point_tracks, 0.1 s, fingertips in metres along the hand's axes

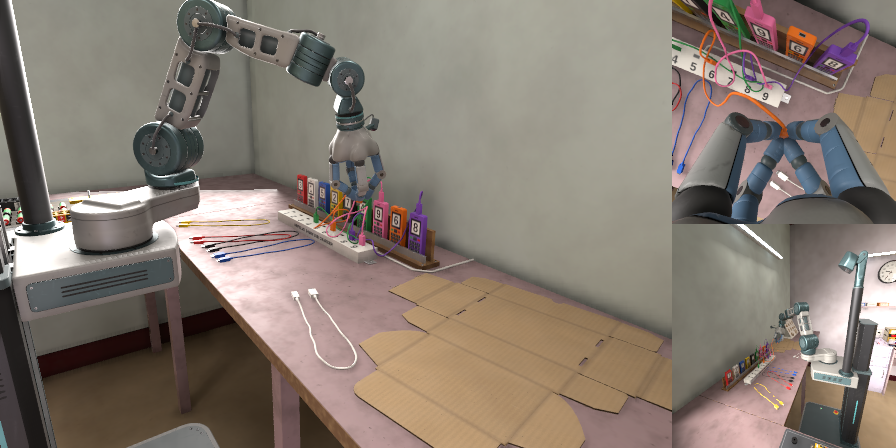R 52 -67 1003, 13 87 48, 20 45 -87, 6, tips 0 -17 155, 16 0 155, 0 8 151, -8 0 151. Base. Camera 416, 1 -95 -30
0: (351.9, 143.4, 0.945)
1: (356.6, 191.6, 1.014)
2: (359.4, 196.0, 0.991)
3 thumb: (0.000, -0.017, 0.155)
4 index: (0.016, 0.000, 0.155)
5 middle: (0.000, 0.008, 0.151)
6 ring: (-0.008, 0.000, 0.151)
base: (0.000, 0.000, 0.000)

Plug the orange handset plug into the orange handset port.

0: (353.9, 146.4, 0.959)
1: (364.4, 190.5, 1.033)
2: (365.8, 194.7, 1.017)
3 thumb: (0.000, 0.010, 0.137)
4 index: (-0.024, -0.001, 0.122)
5 middle: (0.000, -0.022, 0.124)
6 ring: (0.022, 0.000, 0.125)
